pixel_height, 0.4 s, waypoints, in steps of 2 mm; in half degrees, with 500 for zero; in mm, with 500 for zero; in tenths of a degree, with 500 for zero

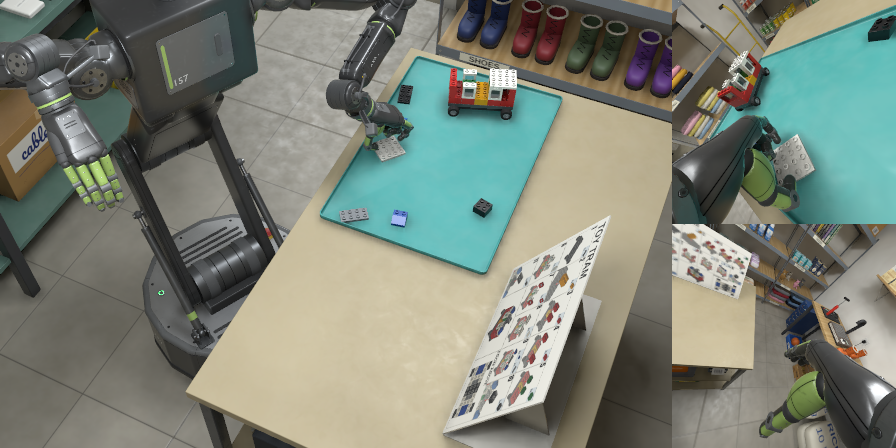R -426 1061 953, 0 100 0, 58 0 -82, 96, tips 15 -12 123, 21 106 124, 4 106 125, -13 107 122, -28 104 102. L 88 1483 1419, 0 100 1, -91 0 -41, 33, tips 15 -14 109, 16 -80 110, 6 -44 74, -10 -40 66, -21 -39 59. Base. Camera 2323, -2 78 62, 100 3 0

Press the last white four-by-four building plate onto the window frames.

R099175631t500500500 L387148414500501500497t500497498i500503498m500500500r500500500l500500500 B500500500
